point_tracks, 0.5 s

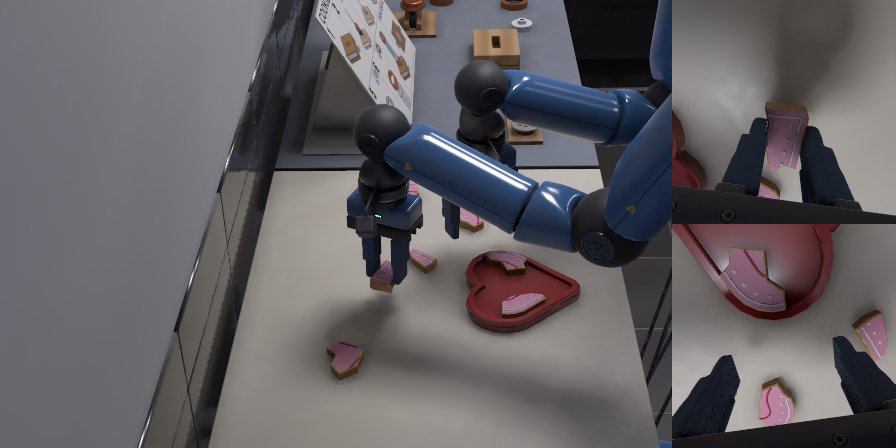R 216 -6 1686, 6 83 56, -93 26 -28, 82. L 72 64 1599, 5 83 56, -88 -23 42, 31. Base. Camera 1014, -6 -83 -56
0: (479.5, 150.3, 1.619)
1: (508.6, 210.5, 1.700)
2: (448.3, 227.9, 1.672)
10: (383.2, 197.4, 1.532)
11: (369.6, 263.7, 1.609)
12: (401.9, 272.4, 1.588)
base: (0.000, 0.000, 0.000)

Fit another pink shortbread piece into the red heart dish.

0: (417.5, 115.4, 1.725)
1: (451.3, 189.0, 1.768)
2: (387.0, 174.0, 1.816)
10: (436.3, 195.3, 1.526)
11: (421.1, 270.6, 1.587)
12: (452.8, 262.0, 1.599)
